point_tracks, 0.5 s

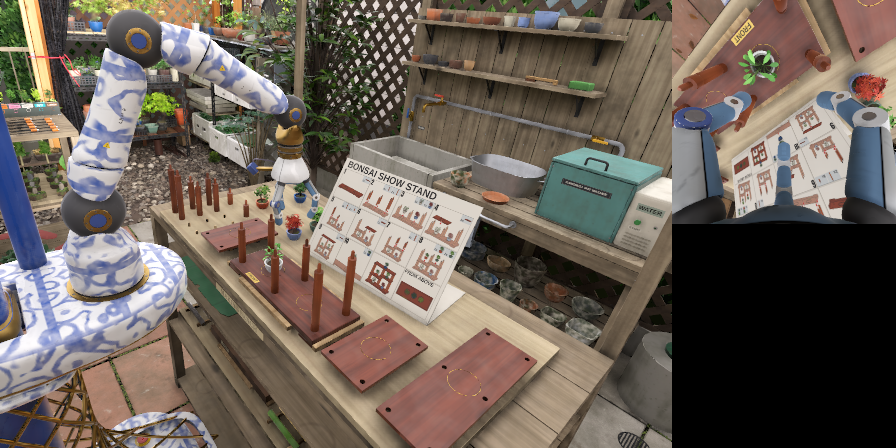R -116 -30 1018, -5 89 45, 46 -38 80, 83, tips 0 -50 147, 43 24 147, -43 25 147. Base. Camera 640, 8 -89 -46
0: (289.3, 166.4, 0.965)
1: (277.9, 218.9, 0.977)
2: (300.2, 204.5, 1.060)
3: (0.000, -0.050, 0.147)
4: (0.043, 0.024, 0.147)
5: (-0.043, 0.025, 0.147)
base: (0.000, 0.000, 0.000)

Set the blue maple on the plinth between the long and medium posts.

0: (297.9, 164.2, 1.100)
1: (286.8, 210.2, 1.112)
2: (306.1, 198.2, 1.195)
4: (0.044, 0.025, 0.147)
